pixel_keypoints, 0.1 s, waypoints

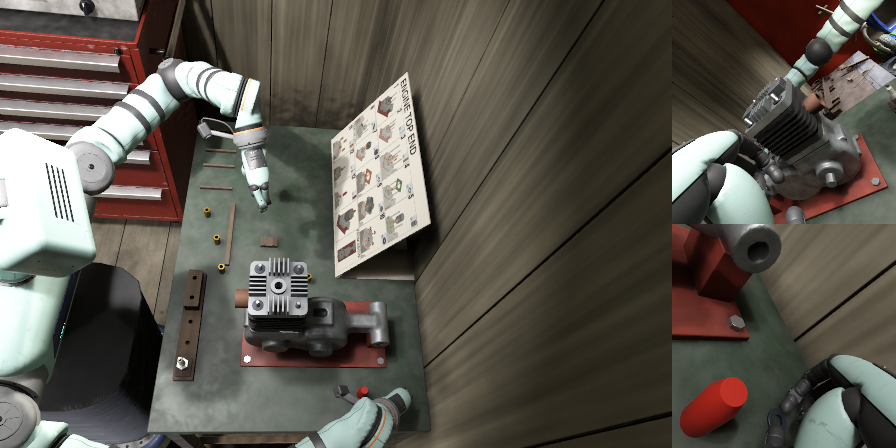R 111 379 989, -10 50 86, 85 -41 34, 6, tips 15 25 90, 15 51 91, 6 37 59. L -153 -42 936, -5 67 74, -41 -69 60, 15, tips 14 -20 90, 14 -58 91, 6 -36 62. Base. Camera 1797, 13 -51 -85

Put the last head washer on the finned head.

R565752499549772500556765498t501503499i501496498m500500498 L417397499418457501425478498t500500500i500500500m500499500 B500500500
